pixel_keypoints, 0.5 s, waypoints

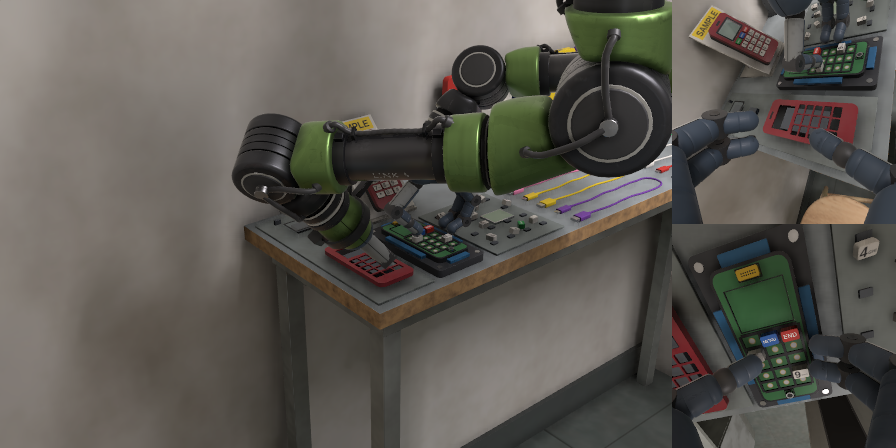R 140 15 1166, 1 91 42, 90 -20 39, 36, tips 0 -26 126, 12 28 131, -12 28 131. L 27 3 1050, 20 11 97, 69 69 -22, 40, tips 0 29 130, 12 -28 131, -12 -28 131. Base. Camera 534, -3 -90 -42

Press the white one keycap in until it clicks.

R598411505578531504614517506t500493507i500500500m500500500 L500486501535526501503479501t500500500i500500500m500500500 B500500500
